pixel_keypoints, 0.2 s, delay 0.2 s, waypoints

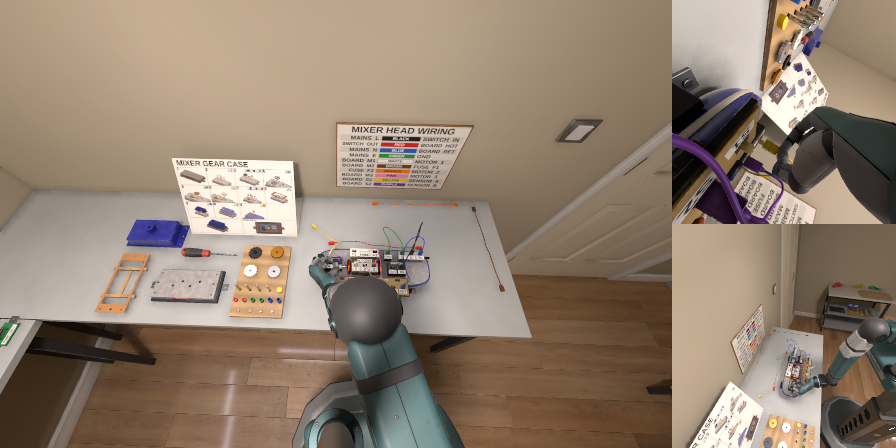R -21 104 880, 33 -61 72, -94 -29 19, 0, tips 18 41 107, 19 53 109, 7 46 62. Base. Head 82 58. Camera 931, 0 -53 -85

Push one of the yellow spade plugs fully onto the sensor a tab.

R479589506495548506490545506t503518487i504482486m500500500 B500500500 E497500
